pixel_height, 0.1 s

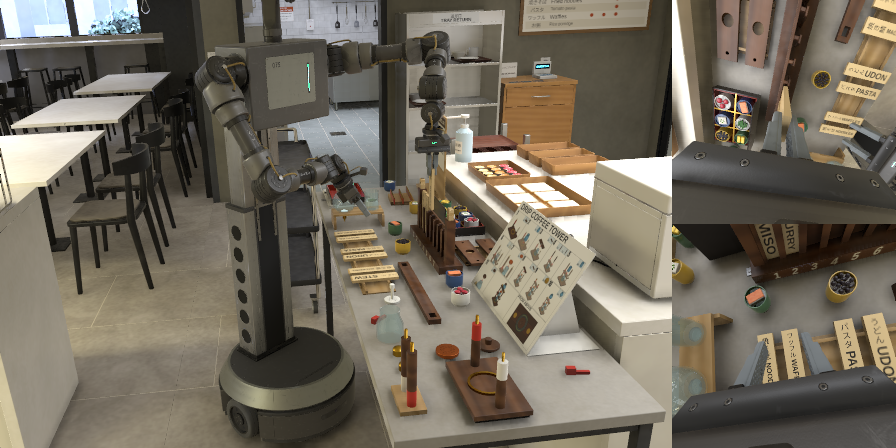R 79 730 2116, 54 83 13, 17 4 -98, 48. L 312 577 2062, 0 100 0, -99 0 -12, 8. Base. Camera 855, -1 35 94, 100 3 0

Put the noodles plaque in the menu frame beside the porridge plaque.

R352213104495502517500 L431171278500500500492 B500500500
